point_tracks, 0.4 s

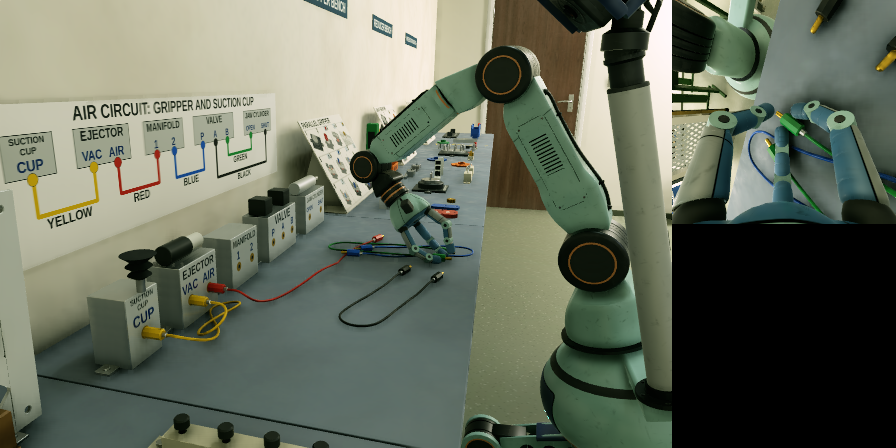R 228 64 1137, 60 78 -20, -59 59 54, 24, tips 0 -21 147, 17 8 146, -19 7 146. Base. Camera 371, 0 -97 -26
0: (406.0, 209.5, 1.161)
1: (448.0, 246.7, 1.125)
2: (433.5, 258.3, 1.149)
3: (0.000, -0.021, 0.147)
4: (0.017, 0.008, 0.146)
5: (-0.019, 0.007, 0.146)
base: (0.000, 0.000, 0.000)

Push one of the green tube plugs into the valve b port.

0: (406.3, 209.8, 1.161)
1: (449.8, 245.8, 1.122)
2: (432.1, 259.9, 1.152)
3: (0.000, -0.022, 0.147)
4: (0.022, 0.015, 0.148)
5: (-0.022, 0.017, 0.148)
